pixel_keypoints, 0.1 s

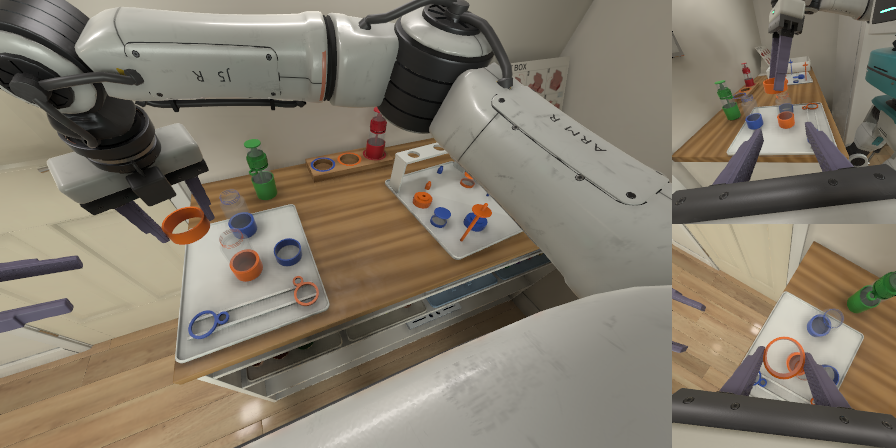R -260 -2 386, -20 47 86, 75 -50 44, 65. L -418 92 344, 83 -13 54, 48 66 -58, 72. Base. Head -20 49. Camera 1341, 0 -66 -75

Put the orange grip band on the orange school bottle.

R333389447337494448384454460 L113627500222627500236554500 B500500500
